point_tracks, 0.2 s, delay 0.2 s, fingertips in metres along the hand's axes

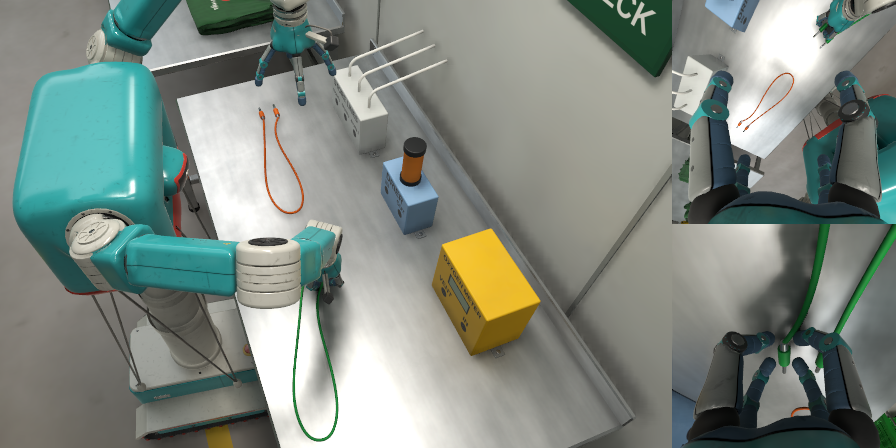R -30 122 1265, -1 43 90, -80 -55 25, 32, tips 0 -23 123, 23 0 123, 0 23 123, -23 0 123. L -79 -291 1065, 1 60 80, 20 79 -58, 126, tips 0 73 123, 73 0 123, 0 -73 123, -73 0 123. Base. Camera 1107, -1 -59 -80
0: (321.7, 256.1, 1.156)
1: (331.1, 281.7, 1.258)
2: (313.4, 268.9, 1.271)
3 thumb: (0.000, -0.023, 0.123)
4 index: (0.023, 0.000, 0.123)
5 middle: (0.000, 0.023, 0.123)
6 ring: (-0.023, 0.000, 0.123)
10: (290.2, 20.0, 0.968)
11: (301.1, 99.0, 1.022)
12: (289.1, 52.4, 1.108)
13 thumb: (0.000, 0.073, 0.123)
14 index: (0.073, 0.000, 0.123)
15 middle: (0.000, -0.073, 0.123)
16 ring: (-0.073, 0.000, 0.123)
base: (0.000, 0.000, 0.000)

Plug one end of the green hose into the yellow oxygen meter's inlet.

0: (322.0, 257.3, 1.160)
1: (329.1, 281.0, 1.264)
2: (316.1, 271.6, 1.273)
3 thumb: (0.000, -0.015, 0.123)
4 index: (0.016, 0.000, 0.123)
5 middle: (0.000, 0.015, 0.123)
6 ring: (-0.016, 0.000, 0.123)
10: (290.2, 20.0, 0.969)
11: (301.1, 99.0, 1.022)
12: (289.2, 52.4, 1.108)
